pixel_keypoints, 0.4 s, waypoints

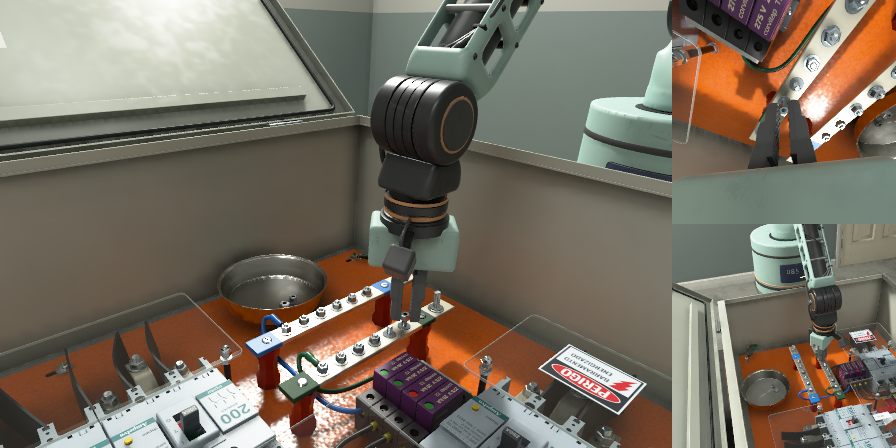R 77 114 524, -2 92 39, -99 -7 10, 9. Camera 1005, 2 -92 -39

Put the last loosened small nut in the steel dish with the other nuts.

R576501498573640518562654477
